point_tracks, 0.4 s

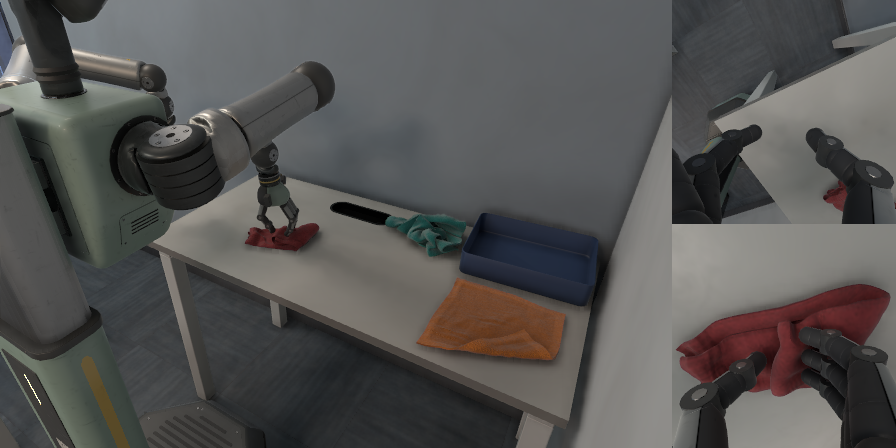R -164 11 1308, 13 86 50, 98 -3 -20, 33, tips 0 -26 145, 23 23 147, 0 25 146, -23 24 146. L -494 -134 1373, 2 85 52, 88 -26 40, 42, tips 0 31 145, 23 -103 129, 0 -29 147, -23 -103 129. Base. Camera 726, -1 -85 -52
0: (271.5, 190.3, 1.248)
1: (271.0, 226.9, 1.313)
2: (288.1, 226.4, 1.303)
3: (0.000, -0.026, 0.145)
4: (0.023, 0.023, 0.147)
5: (0.000, 0.025, 0.146)
6: (-0.023, 0.024, 0.146)
10: (167.1, 143.2, 1.310)
11: (185.5, 177.7, 1.385)
12: (165.0, 182.1, 1.361)
13: (0.000, 0.031, 0.145)
14: (0.023, -0.103, 0.129)
15: (0.000, -0.029, 0.147)
16: (-0.023, -0.103, 0.129)
base: (0.000, 0.000, 0.000)

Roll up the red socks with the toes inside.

0: (275.0, 186.0, 1.239)
1: (265.7, 220.8, 1.306)
2: (285.0, 223.6, 1.300)
3: (0.000, -0.030, 0.145)
4: (0.023, 0.028, 0.147)
5: (0.000, 0.028, 0.147)
6: (-0.023, 0.028, 0.146)
10: (166.9, 143.2, 1.311)
11: (185.4, 177.7, 1.386)
12: (164.8, 182.1, 1.361)
14: (0.023, -0.102, 0.129)
15: (0.000, -0.029, 0.146)
16: (-0.023, -0.102, 0.129)
